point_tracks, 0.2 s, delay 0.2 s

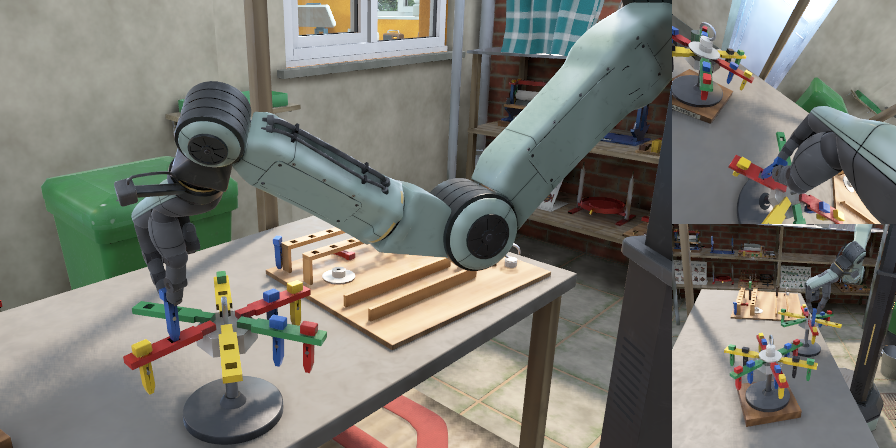R -218 82 796, 0 94 35, -62 -27 74, 1, tips 20 41 148, 21 69 150, 8 54 76, -13 52 67. Base. Camera 582, -2 -94 -34
0: (158.4, 198.6, 0.754)
1: (171.4, 288.9, 0.788)
2: (164.7, 283.3, 0.804)
3: (0.020, 0.041, 0.148)
4: (0.021, 0.069, 0.150)
5: (0.008, 0.054, 0.076)
6: (-0.013, 0.052, 0.067)
base: (0.000, 0.000, 0.000)

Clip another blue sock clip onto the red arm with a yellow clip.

0: (161.3, 222.9, 0.764)
1: (174.0, 310.8, 0.799)
2: (167.6, 305.1, 0.814)
3: (0.023, 0.061, 0.142)
4: (0.025, 0.049, 0.142)
